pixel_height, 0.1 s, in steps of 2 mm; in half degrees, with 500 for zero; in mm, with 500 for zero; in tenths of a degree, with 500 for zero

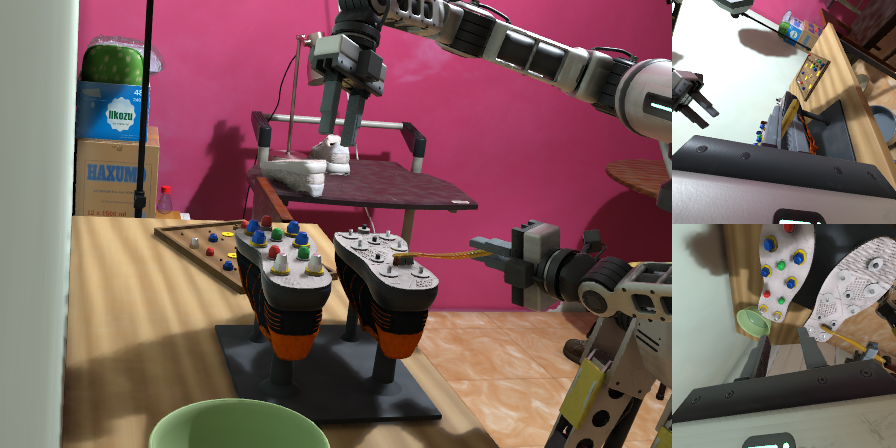R 28 213 1170, -7 88 -46, 65 39 65, 40. L 253 357 1163, -66 8 75, 19 98 6, 8. Base. Camera 1350, 3 28 96, 99 -12 0

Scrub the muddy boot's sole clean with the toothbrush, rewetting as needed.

R336131568500500500500 L450248496500500499492 B500500500
